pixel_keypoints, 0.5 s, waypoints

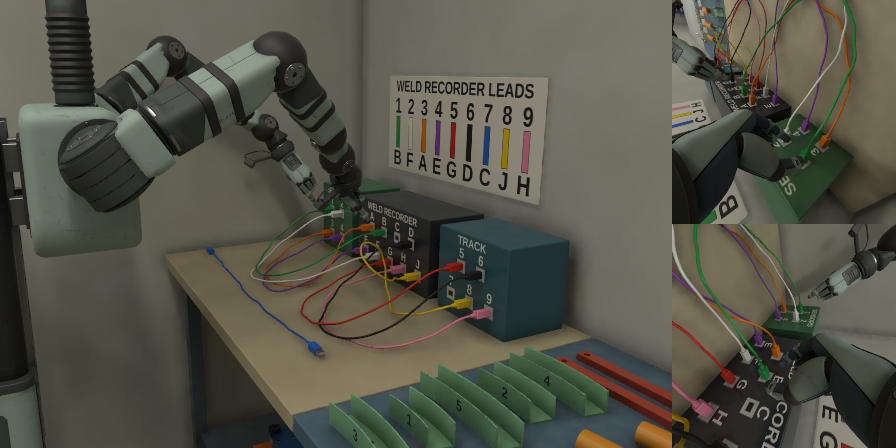R 59 -16 1369, 57 73 39, -34 -23 91, 14, tips 13 22 104, 13 59 105, 6 37 56, -8 35 50. L -72 -77 1620, 38 62 68, -51 -48 72, 14, tips 13 -22 104, 13 -61 105, 6 -37 56, -8 -35 50. Base. Camera 466, 0 -97 -24

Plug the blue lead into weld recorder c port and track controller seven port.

R482445441516520406520512416t500493501i499506500m499500505r500499505 L430417491434458498448464504t500507500i499496500m500500505r500501505 B500500500
